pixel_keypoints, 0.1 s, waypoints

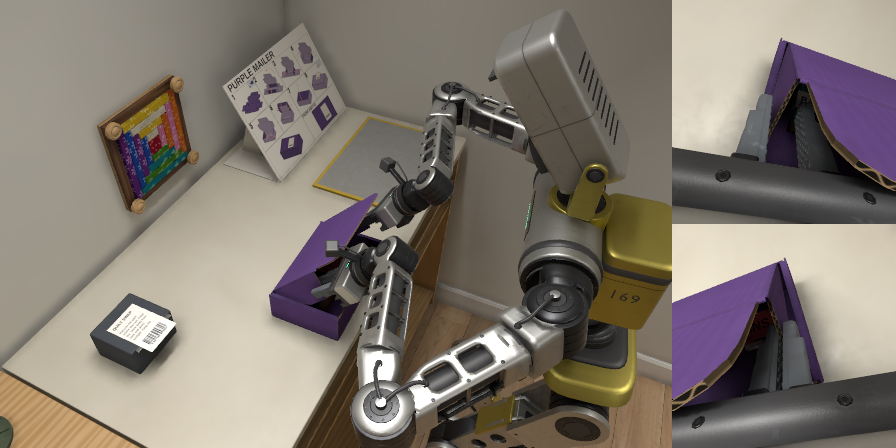R 64 -8 1268, -62 32 72, 50 -55 67, 2. L -29 124 1126, -63 32 71, 36 -69 63, 22. Base. Camera 1010, 0 -72 -69

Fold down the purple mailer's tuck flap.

R565467499525496502529491498 L525563487491578491483602491 B500500500
